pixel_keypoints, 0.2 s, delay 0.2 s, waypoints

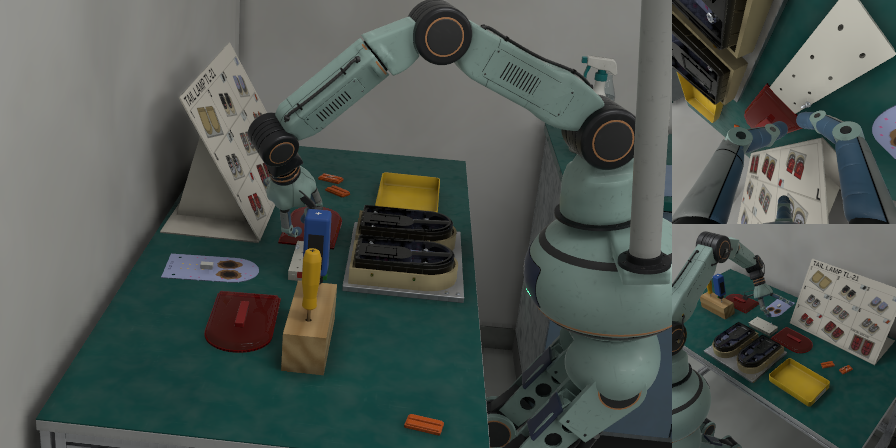R -68 -11 1949, 17 56 81, -98 21 6, 79, tips 0 -4 145, 22 13 147, -98 57 126. Base. Camera 871, 6 -91 -40

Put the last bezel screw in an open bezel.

R450455498489505494441489509t500499500i500500500m500500500 B500501500
